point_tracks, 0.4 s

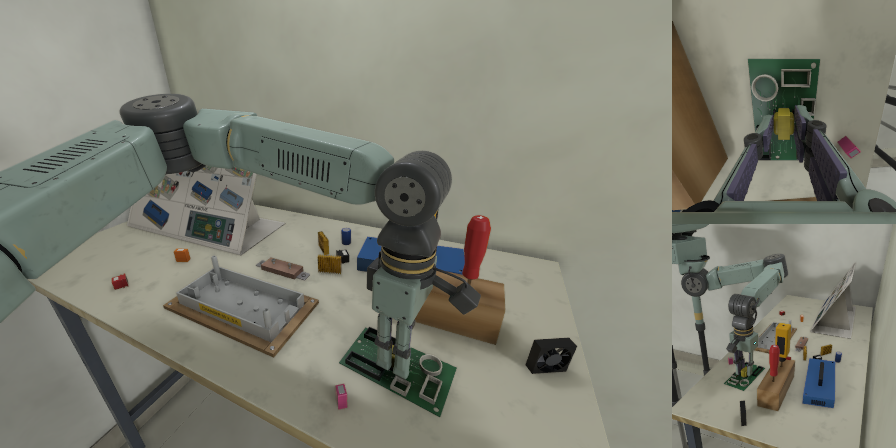R 89 182 430, 2 90 43, -55 37 -75, 26. Base. Camera 1182, -3 -90 -43
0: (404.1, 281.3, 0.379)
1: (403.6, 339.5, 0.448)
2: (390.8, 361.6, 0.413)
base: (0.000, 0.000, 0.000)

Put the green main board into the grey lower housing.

0: (403.3, 270.4, 0.373)
1: (399.6, 336.9, 0.432)
2: (393.9, 346.3, 0.417)
